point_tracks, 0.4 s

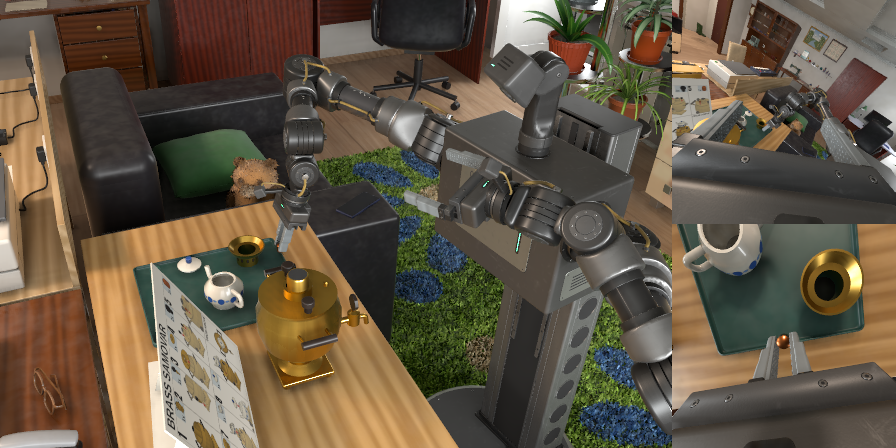R -134 49 1706, -27 85 45, -39 -53 75, 17. L 164 -81 1176, -73 -33 60, 65 -62 44, 110. Base. Camera 1094, 1 -83 -56
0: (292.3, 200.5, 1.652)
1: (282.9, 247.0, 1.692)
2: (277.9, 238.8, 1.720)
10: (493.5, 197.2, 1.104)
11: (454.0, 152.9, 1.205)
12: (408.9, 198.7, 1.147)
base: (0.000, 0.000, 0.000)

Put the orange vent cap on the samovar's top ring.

0: (303.4, 197.3, 1.557)
1: (292.9, 245.5, 1.601)
2: (289.1, 240.9, 1.616)
10: (493.8, 197.1, 1.104)
11: (454.2, 152.8, 1.205)
12: (409.1, 198.5, 1.147)
